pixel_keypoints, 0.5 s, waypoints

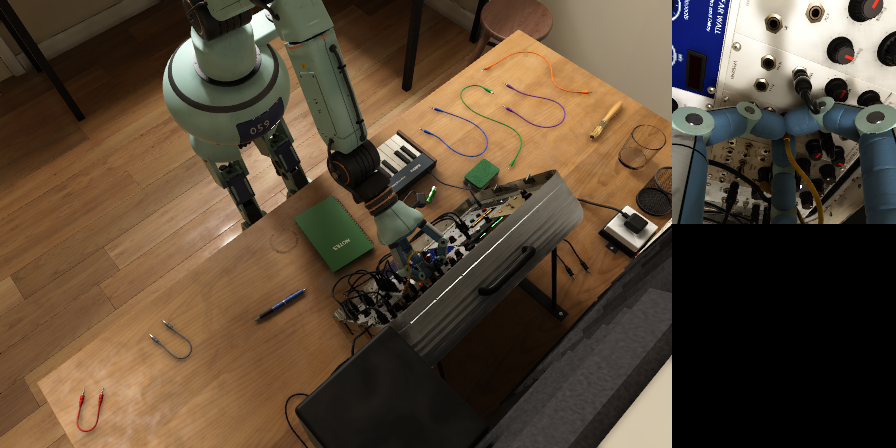R 178 91 949, 58 81 9, 17 -1 -98, 2, tips 0 -7 131, 9 3 132, -9 5 132. Base. Camera 1099, -3 -50 -87

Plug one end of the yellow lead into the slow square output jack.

R557493500588568518599572484t500482501i514511500m486509501 B500500500
